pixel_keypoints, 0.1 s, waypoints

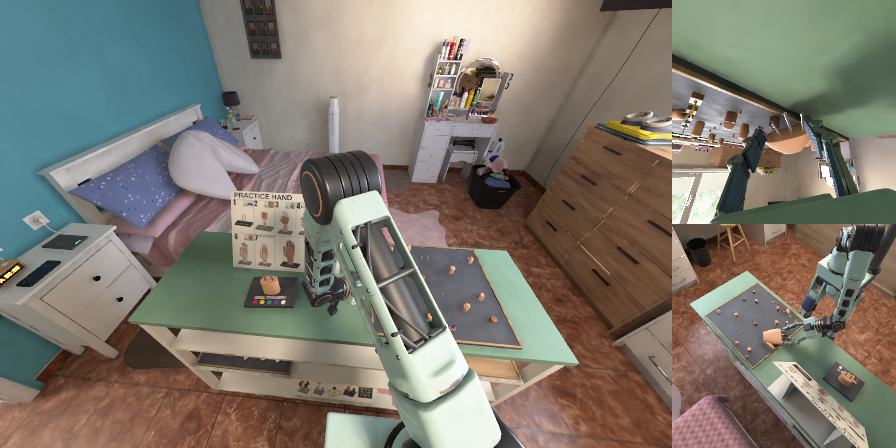R 133 221 801, 64 19 74, -71 -22 67, 66. Base. Camera 1543, 0 -76 -65

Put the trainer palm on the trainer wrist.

R517592494546597499528585491 B500500500
